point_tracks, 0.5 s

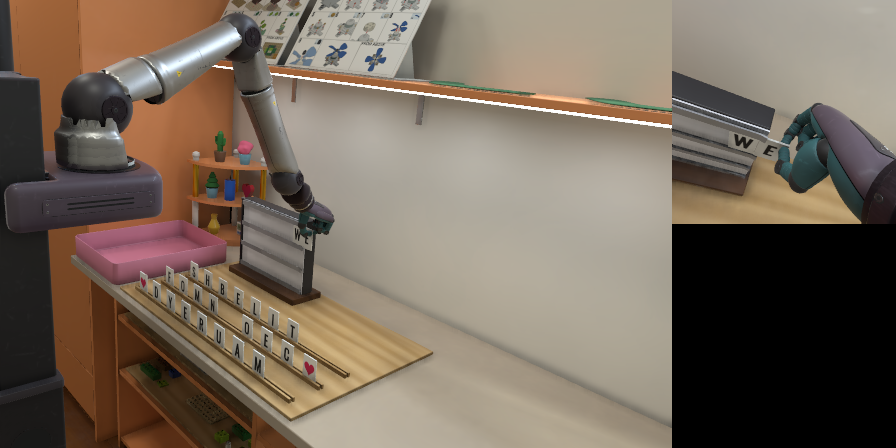R -65 35 1579, -15 84 53, 82 -19 54, 0, tips 17 38 106, 19 52 108, 7 45 63, -10 43 56, -22 42 51. Base. Camera 696, 8 -96 -28
0: (317.1, 198.3, 1.516)
1: (308.1, 236.6, 1.573)
2: (314.2, 235.1, 1.584)
3: (0.017, 0.038, 0.106)
4: (0.019, 0.052, 0.108)
5: (0.007, 0.045, 0.063)
6: (-0.010, 0.043, 0.056)
7: (-0.022, 0.042, 0.051)
base: (0.000, 0.000, 0.000)

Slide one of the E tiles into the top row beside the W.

0: (311.7, 196.3, 1.531)
1: (303.0, 234.3, 1.589)
2: (309.1, 232.8, 1.600)
3: (0.019, 0.054, 0.097)
4: (0.022, 0.037, 0.098)
5: (0.007, 0.045, 0.062)
7: (-0.021, 0.041, 0.052)
